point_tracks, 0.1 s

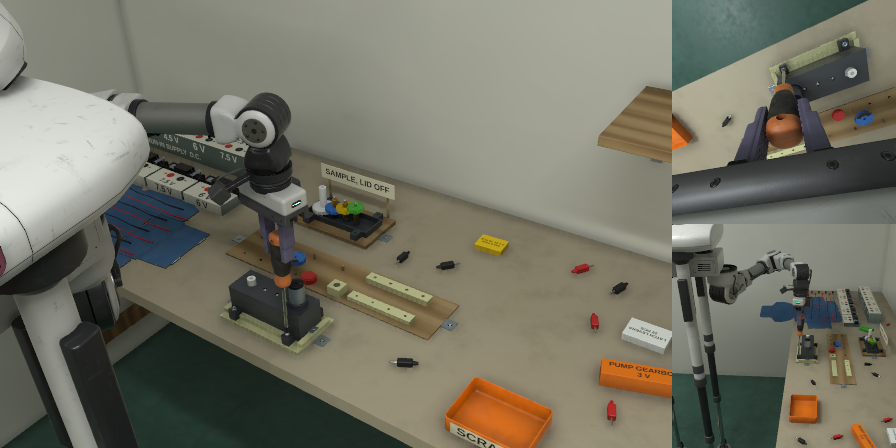R -90 40 1214, 6 84 54, -69 -36 63, 31. Camera 892, -6 -84 -55
0: (270.1, 182.4, 1.149)
1: (288.5, 254.3, 1.198)
2: (267.8, 242.2, 1.230)

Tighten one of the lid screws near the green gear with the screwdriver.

0: (270.5, 185.4, 1.149)
1: (281.0, 258.3, 1.197)
2: (277.0, 243.6, 1.232)
